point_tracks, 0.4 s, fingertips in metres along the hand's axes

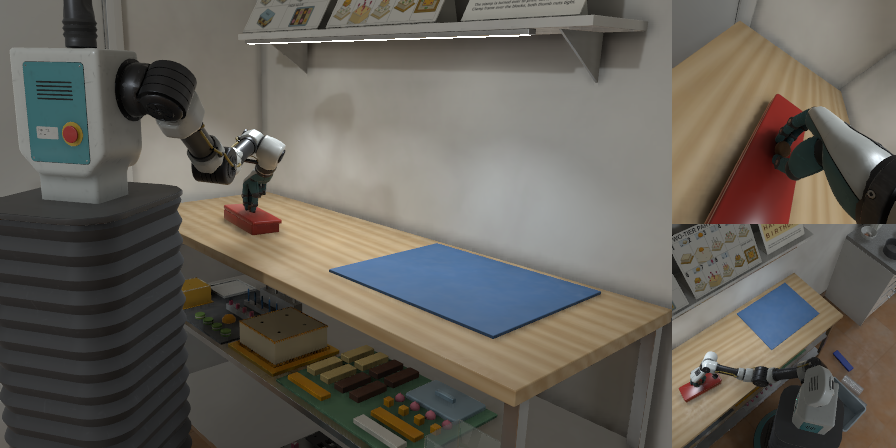R -269 -53 1989, -7 97 24, -48 -24 84, 18, tips 15 30 124, 24 62 125, 5 64 125, -10 43 56, -22 42 51. Base. Camera 500, 1 -97 -25
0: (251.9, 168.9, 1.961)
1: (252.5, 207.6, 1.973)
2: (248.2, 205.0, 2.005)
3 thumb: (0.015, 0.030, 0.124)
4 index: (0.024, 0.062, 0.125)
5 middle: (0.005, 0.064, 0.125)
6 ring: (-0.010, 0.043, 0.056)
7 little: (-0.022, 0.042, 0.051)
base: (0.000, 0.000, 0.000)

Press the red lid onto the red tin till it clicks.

0: (249.1, 169.4, 1.963)
1: (248.9, 207.5, 1.982)
2: (246.3, 205.9, 2.001)
3 thumb: (0.016, 0.048, 0.118)
4 index: (0.022, 0.053, 0.122)
5 middle: (0.005, 0.054, 0.121)
6 ring: (-0.010, 0.043, 0.055)
7 little: (-0.021, 0.041, 0.052)
